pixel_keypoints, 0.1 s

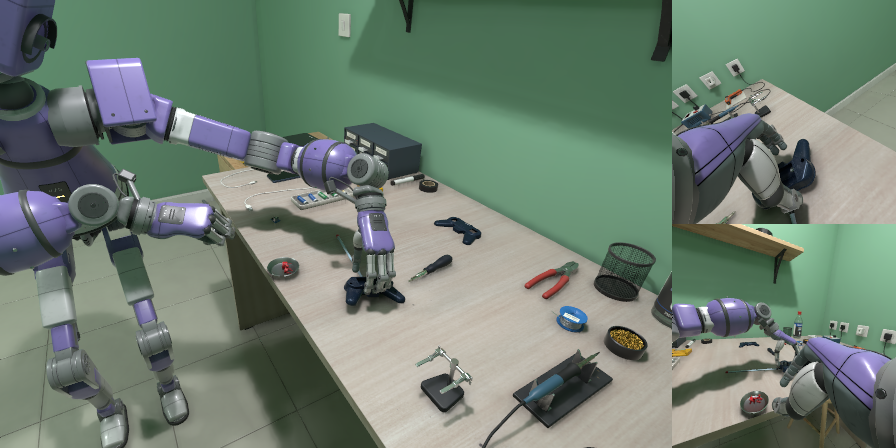R -224 24 768, 37 45 81, 93 -18 -33, 9, tips 14 30 124, 15 64 125, 6 44 74, -10 40 66. L 56 111 811, -16 90 40, -32 -43 84, 64, tips 15 -7 124, 21 -86 125, 4 -86 125, -12 -87 121. Camera 550, 1 -86 -50

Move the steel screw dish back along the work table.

R344473500381518499391515501t500500500i499501500m500500500r500500500 L530484496513544507529583487t500511500i500489500m500489500r500490500
